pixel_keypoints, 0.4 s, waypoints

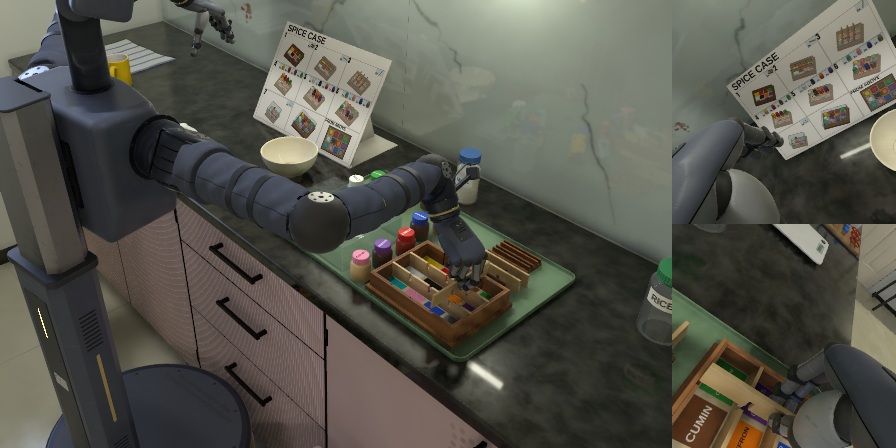R 244 108 1375, -5 79 61, 63 50 -60, 0, tips 15 40 124, 24 55 126, 7 55 125, -11 42 56, -22 42 51. L -301 -437 1732, 0 82 57, -64 44 -63, 96, tips 15 12 123, 21 -106 124, 4 -106 125, -13 -107 122, -28 -104 102. Base. Camera 960, 0 -82 -57

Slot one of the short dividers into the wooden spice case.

R633509503619577503628587500t502515494i498492497m499494497r500500500l500500500 L372159500 B500500500
